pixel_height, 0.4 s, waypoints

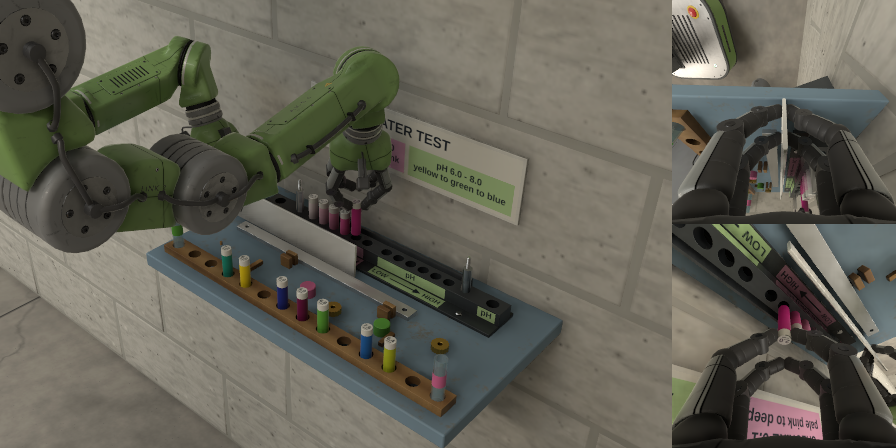R 37 669 1133, -2 93 36, -100 0 -6, 10, tips 19 -12 147, 18 14 147, -18 6 143, -18 -6 143. L -174 745 1231, 28 93 -24, 66 0 75, 0, tips 18 6 146, 18 -7 146, -18 -7 146, -18 6 146. Base. Camera 770, 0 54 84, 100 -1 0

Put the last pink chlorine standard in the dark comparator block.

R356195098500500500490t500513495i500481492m500492496r500508496 L233201025500500500500t500484492i500527483m500527483r500472482 B500500500
